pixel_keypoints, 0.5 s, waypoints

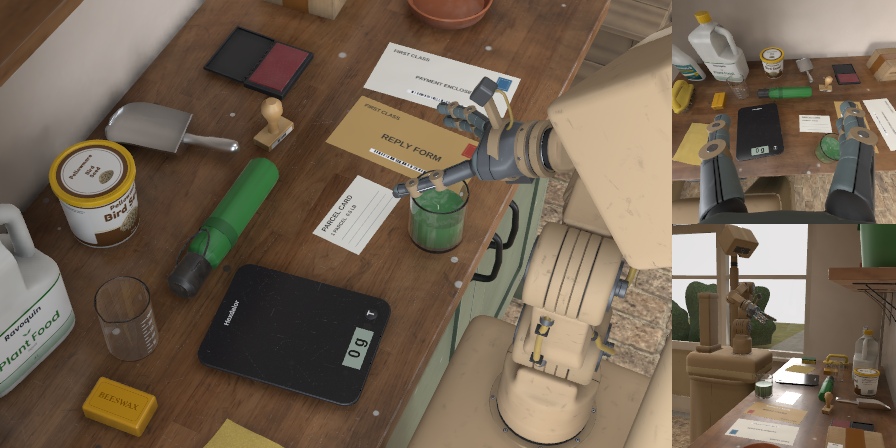R 103 -81 1247, -78 -2 62, 45 -71 54, 106, tips 0 -63 122, 10 62 123, -10 62 123. Camera 1245, -1 -63 -78

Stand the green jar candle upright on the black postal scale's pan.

R673334589578368619657304597t500500500i500500500m500500500
